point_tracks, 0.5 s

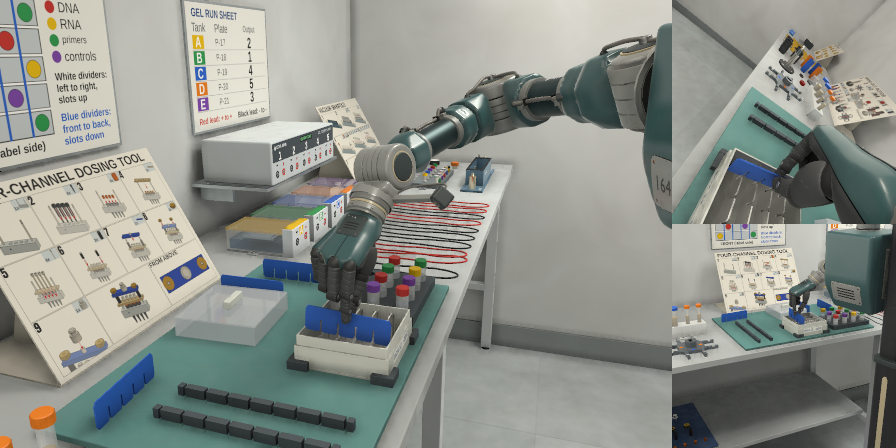R 16 123 807, -10 97 21, -49 14 -86, 0, tips 15 41 124, 17 52 126, 6 45 63, -10 43 56, -22 42 51. Camera 439, -2 -96 -28
0: (355.1, 227.9, 0.782)
1: (349.7, 309.4, 0.816)
2: (342.9, 313.3, 0.799)
3: (0.015, 0.041, 0.124)
4: (0.017, 0.052, 0.126)
5: (0.006, 0.045, 0.063)
6: (-0.010, 0.043, 0.056)
7: (-0.022, 0.042, 0.051)

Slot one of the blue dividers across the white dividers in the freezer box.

0: (347.6, 249.3, 0.795)
1: (347.8, 329.7, 0.826)
2: (340.8, 334.0, 0.809)
3: (0.017, 0.053, 0.120)
4: (0.019, 0.040, 0.121)
6: (-0.010, 0.044, 0.056)
